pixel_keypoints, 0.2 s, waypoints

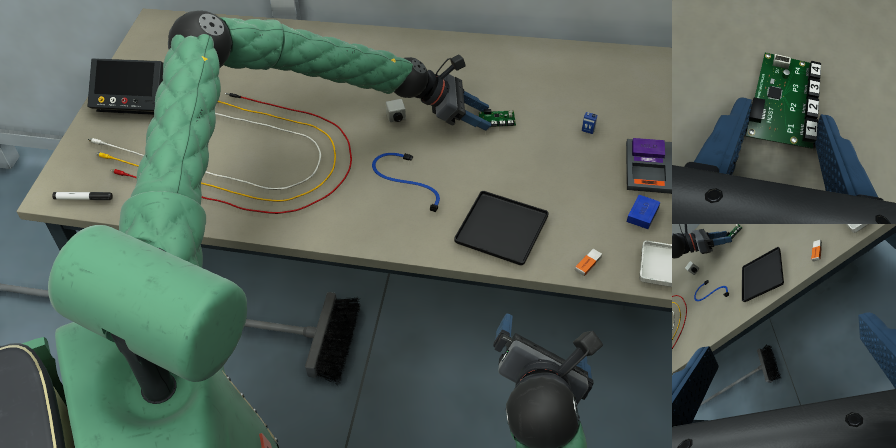R 301 173 1253, 23 -29 93, 88 47 -7, 110. L 337 -247 1973, 86 36 37, -3 76 -65, 50. Camera 1378, -9 -65 -76

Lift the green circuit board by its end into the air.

R704732500665643500745708500 L602302497645347498644321495
